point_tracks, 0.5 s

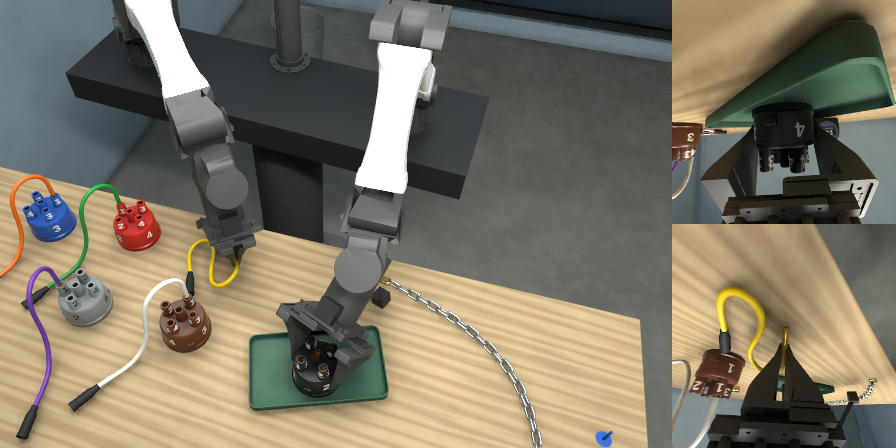R -170 59 933, 16 89 43, 91 -30 28, 6. L -28 209 806, -49 87 6, 79 48 -38, 69. Camera 783, 1 -63 -78
0: (215.0, 192.8, 0.881)
1: (225.9, 260.6, 0.929)
2: (240.7, 255.7, 0.936)
10: (356.4, 296.0, 0.798)
11: (339.9, 385.4, 0.789)
12: (291.8, 349.9, 0.823)

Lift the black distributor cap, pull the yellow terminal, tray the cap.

0: (216.1, 193.5, 0.883)
1: (221.7, 262.8, 0.929)
2: (246.8, 254.4, 0.941)
10: (356.5, 296.4, 0.800)
11: (341.7, 386.8, 0.790)
12: (290.6, 349.1, 0.825)
